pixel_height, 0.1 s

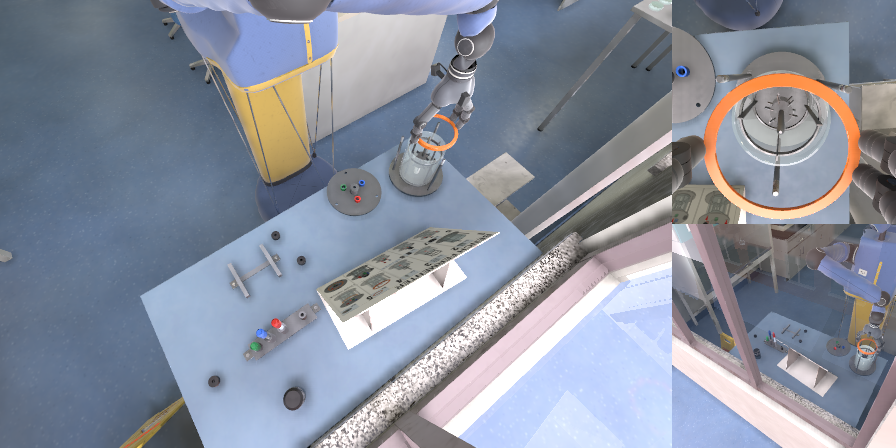R 294 680 625, 1 100 0, 89 -1 45, 122, tips 0 -75 177, 15 69 178, -15 69 178. Base. Camera 922, 0 90 43, 100 0 0

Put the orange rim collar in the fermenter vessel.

R431133213501501501485t500506501i500496501m500495501
